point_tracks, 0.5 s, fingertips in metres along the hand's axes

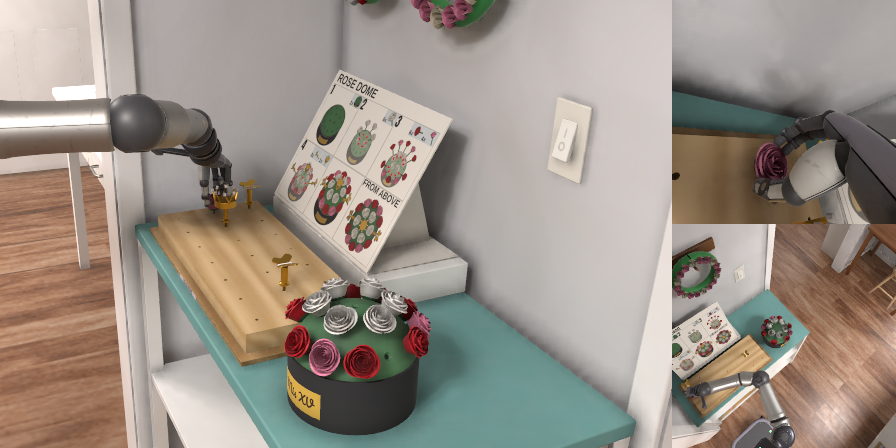R -255 -57 1617, -3 92 39, 31 -36 88, 38, tips 13 12 105, 20 63 105, 5 63 106, -8 34 56. Base. Camera 1503, 3 -92 -39
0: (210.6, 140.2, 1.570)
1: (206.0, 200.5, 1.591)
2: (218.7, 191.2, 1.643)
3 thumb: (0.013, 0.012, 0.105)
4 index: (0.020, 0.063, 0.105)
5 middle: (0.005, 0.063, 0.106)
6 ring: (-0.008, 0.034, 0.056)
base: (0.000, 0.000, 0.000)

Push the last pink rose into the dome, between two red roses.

0: (210.0, 120.5, 1.554)
1: (207.2, 180.3, 1.583)
2: (216.3, 174.1, 1.619)
3 thumb: (0.013, 0.021, 0.104)
4 index: (0.020, 0.058, 0.104)
5 middle: (0.005, 0.058, 0.104)
6 ring: (-0.008, 0.034, 0.052)
